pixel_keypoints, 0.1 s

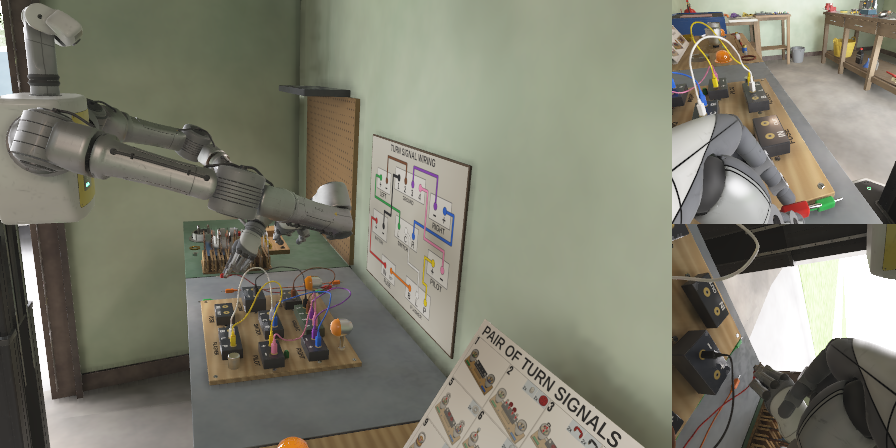R -132 49 1538, -10 49 86, -99 0 -11, 19, tips 15 26 134, 16 75 136, 7 47 80, -11 44 72. L -335 150 1652, -55 83 8, -26 -26 93, 1, tips 16 -37 134, 17 -61 135, 7 -47 72, -11 -44 64. Base. Camera 680, 3 -96 -27

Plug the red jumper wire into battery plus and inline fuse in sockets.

R453493502458524502447524503t501504500i500497500m500500500r500500500 L422504498403552498403554503t500491498i501508497m500500497r500499497 B500500500
